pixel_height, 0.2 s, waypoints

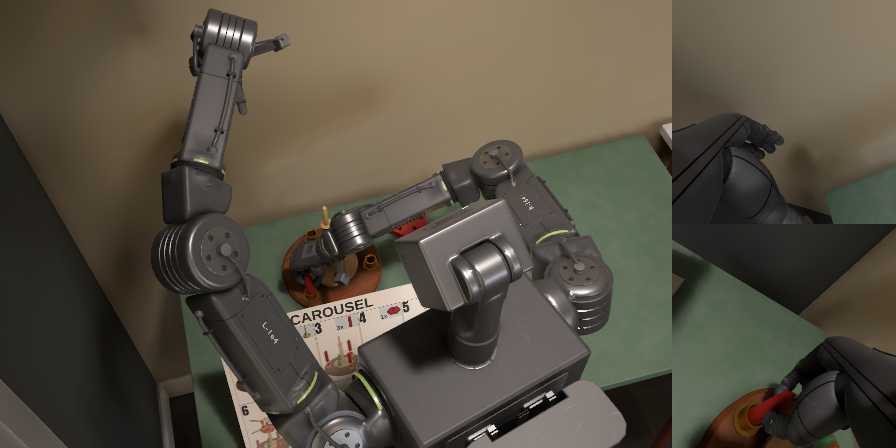R -141 1355 852, -1 100 1, -98 -1 19, 8, tips 13 24 104, 13 53 106, 6 38 53, -8 36 47, -18 35 43. L -221 852 896, 0 100 0, 48 0 -88, 81, tips 13 10 103, 18 -89 104, 3 -90 105, -11 -90 102, -24 -88 86. Base. Camera 1439, -5 80 59, 100 6 0

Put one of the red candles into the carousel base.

R307280084500500500506t500496500i500504500m500500503r500500503l500499503 L229089587 B500500500
